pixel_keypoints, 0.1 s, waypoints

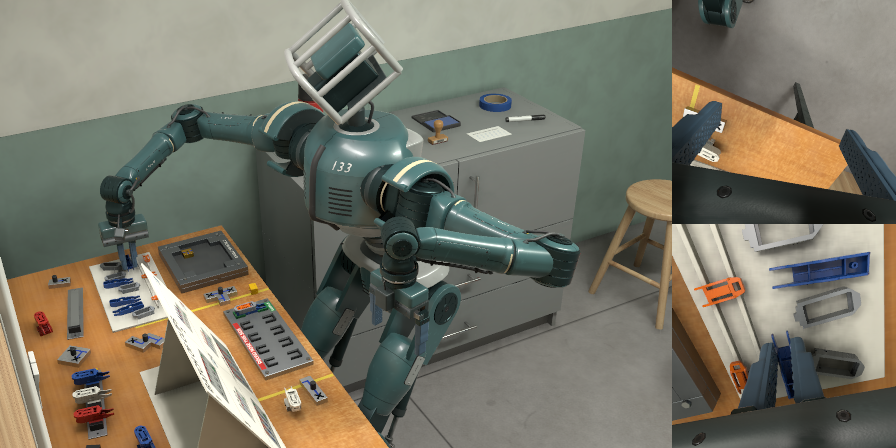R -521 98 2080, 2 87 50, -92 22 -34, 14. L 117 205 1562, 2 86 50, 62 38 -68, 110. Base. Camera 1942, -2 -86 -50

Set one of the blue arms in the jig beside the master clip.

R289477488301538488290542489 L561581500 B500500500
